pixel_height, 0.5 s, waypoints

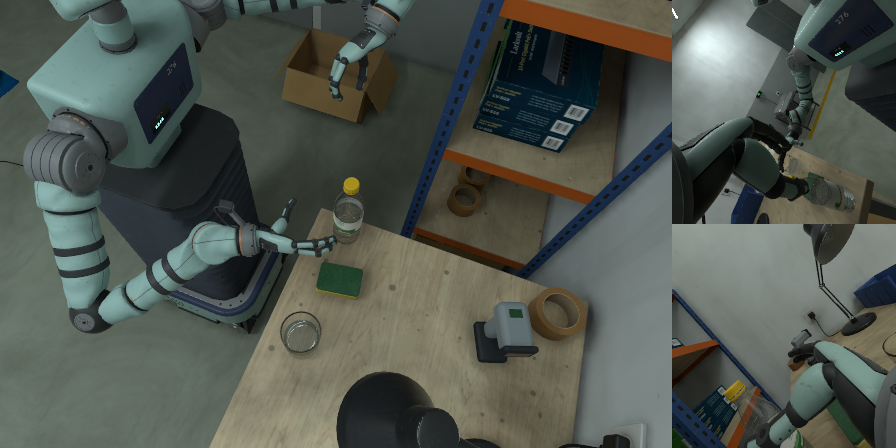R -19 770 424, 75 0 66, 66 -7 -75, 81, tips 12 -20 98, 18 99 99, 4 99 100. L 44 640 639, -5 95 -31, 74 24 63, 47, tips 12 -9 105, 18 -69 106, 4 -69 105. Camera 954, 3 88 47, 100 -3 0

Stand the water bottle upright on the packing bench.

done
